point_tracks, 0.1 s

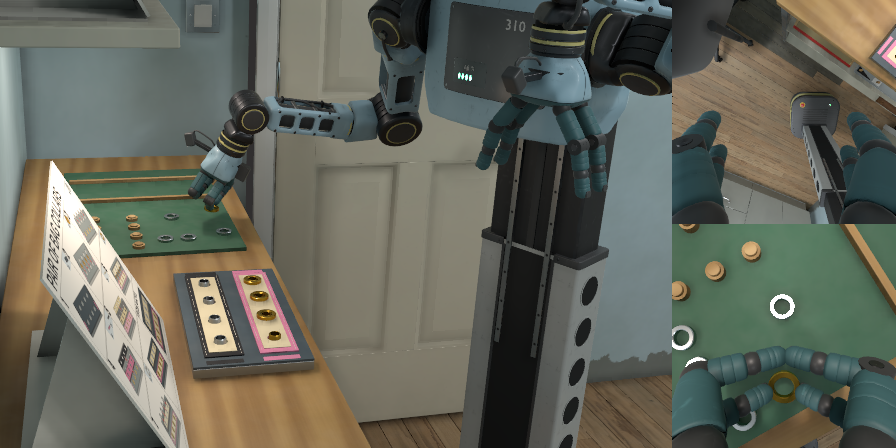R -268 -36 1807, -46 80 38, 21 -32 93, 0, tips 19 -5 109, 19 8 109, -19 17 109, -19 -17 109. L 236 -63 1048, -5 94 34, -71 -27 64, 112, tips 19 66 131, 19 -66 131, -19 -66 131, -19 66 131. Base. Camera 1494, 5 -94 -34
0: (225.7, 154.8, 1.762)
1: (198.8, 206.3, 1.798)
2: (202.3, 203.3, 1.817)
3: (0.019, -0.005, 0.109)
4: (0.019, 0.008, 0.109)
5: (-0.019, 0.017, 0.109)
6: (-0.019, -0.017, 0.109)
10: (553.0, 64.5, 1.007)
11: (492.2, 155.6, 1.090)
12: (590.5, 182.2, 1.005)
13: (0.019, 0.066, 0.131)
14: (0.019, -0.066, 0.131)
15: (-0.019, -0.066, 0.131)
16: (-0.019, 0.066, 0.131)
base: (0.000, 0.000, 0.000)

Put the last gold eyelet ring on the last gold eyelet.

0: (232.3, 161.6, 1.700)
1: (204.1, 216.5, 1.727)
2: (205.8, 213.1, 1.746)
3: (0.019, -0.003, 0.108)
4: (0.019, 0.006, 0.107)
5: (-0.019, 0.016, 0.108)
6: (-0.019, -0.016, 0.108)
10: (552.9, 64.7, 1.007)
11: (492.1, 155.8, 1.090)
12: (590.4, 182.4, 1.005)
